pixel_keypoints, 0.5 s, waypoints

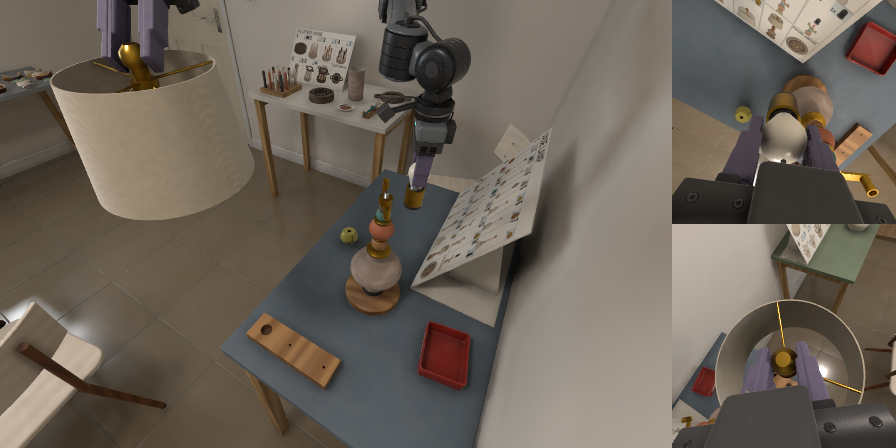R -210 -176 313, 4 100 -6, -100 3 -5, 26. L 175 -106 632, 0 74 67, -16 67 -73, 43. Base. Camera 1428, 0 -73 -68

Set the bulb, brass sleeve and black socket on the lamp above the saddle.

R297112500315245498281247499 L594276303593391340567375323 B500500500
